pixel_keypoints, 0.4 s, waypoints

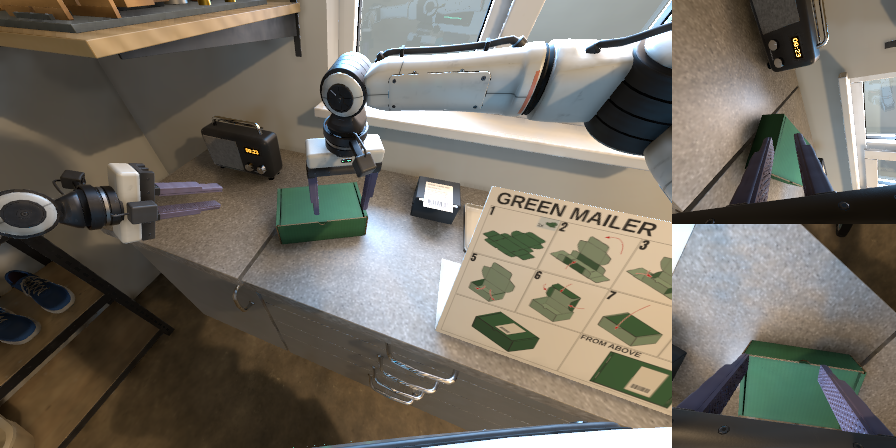R 10 -42 526, -2 54 84, -99 11 -10, 98. L -272 -61 518, 55 -18 81, 29 -87 -39, 30. Base. Head -5 47. Camera 502, 0 -68 -73

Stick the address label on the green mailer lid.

R506411500 L314466501 B500500435
